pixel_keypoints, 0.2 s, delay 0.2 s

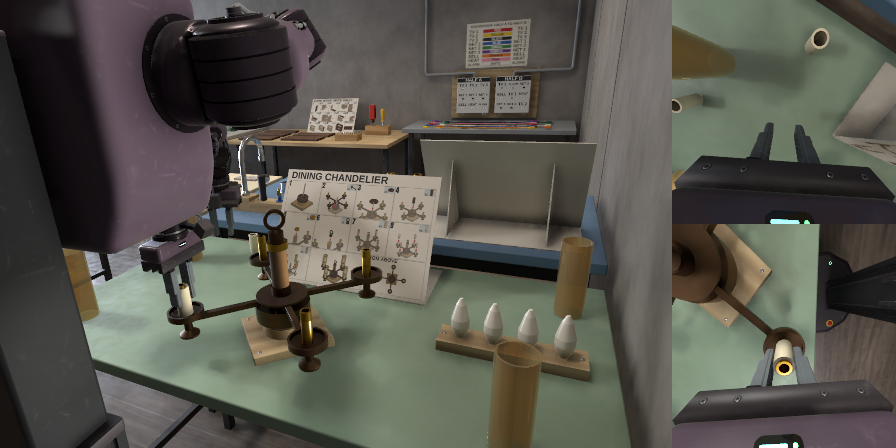R -286 134 845, 7 94 34, -39 34 -86, 26. L -307 19 1234, 5 94 34, 100 -3 -8, 29. Base. Camera 1308, -5 -94 -33

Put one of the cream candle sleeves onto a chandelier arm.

R335516500358594509335618490 L381446500400508499375509501 B500500500
